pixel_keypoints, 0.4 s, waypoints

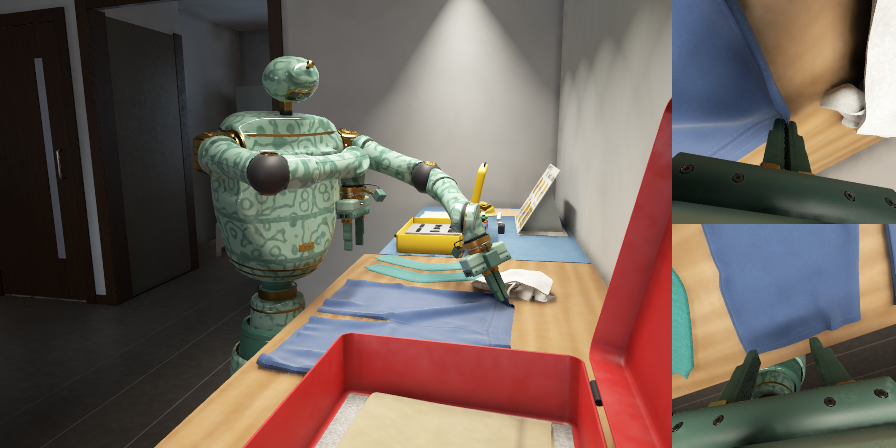R 48 51 1374, 3 98 17, -44 17 -88, 61. L 404 175 1268, 41 91 -4, 89 -39 26, 3. Base. Camera 432, -3 -98 -17

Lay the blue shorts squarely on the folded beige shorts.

R520507560526564559516575561 L643538500666603499660607501 B500500500
